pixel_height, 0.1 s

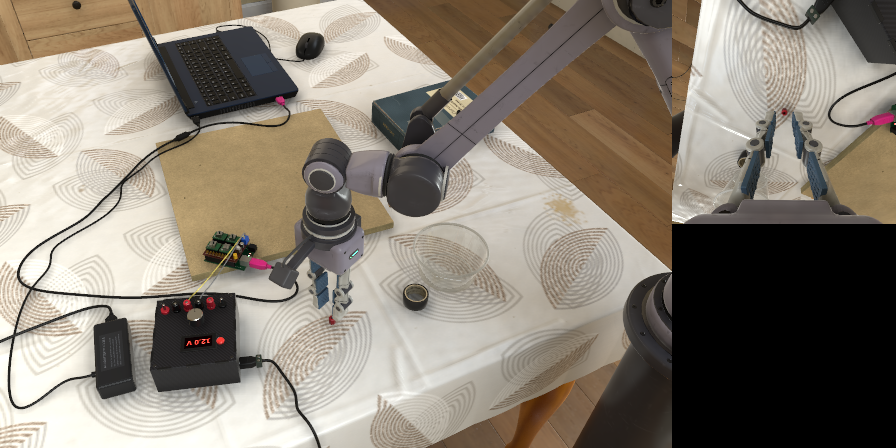R -11 661 540, 0 100 0, -77 0 63, 22. Camera 715, 0 69 72, 100 1 0

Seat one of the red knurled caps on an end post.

R328307038
